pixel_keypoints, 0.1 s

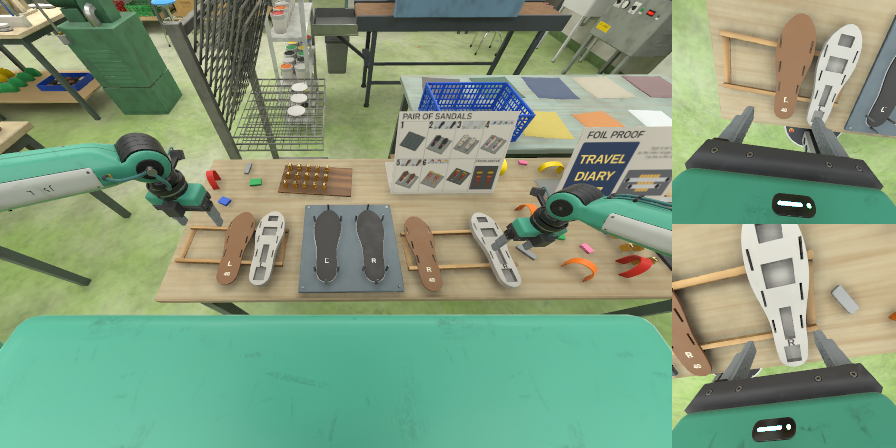R 529 66 675, -1 55 84, 100 -2 2, 87. L -357 -9 592, 0 55 83, 100 3 -2, 86. Base. Head 0 57. Camera 1504, 0 -55 -84

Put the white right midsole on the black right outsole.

R702505529656537526690534525 L338448501 B500500500
